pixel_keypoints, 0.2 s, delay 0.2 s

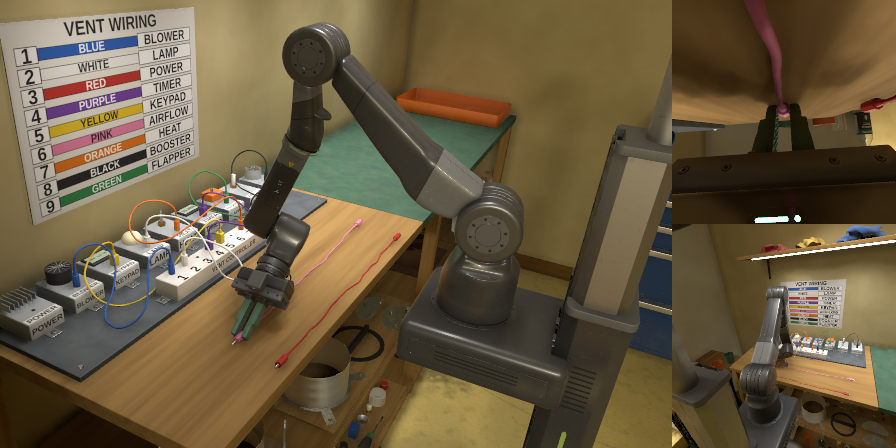R -181 207 1106, -37 82 -43, 91 23 -34, 12. Base. Camera 695, 7 -90 -43

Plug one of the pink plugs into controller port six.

R431550488401630489410634493 B500500500
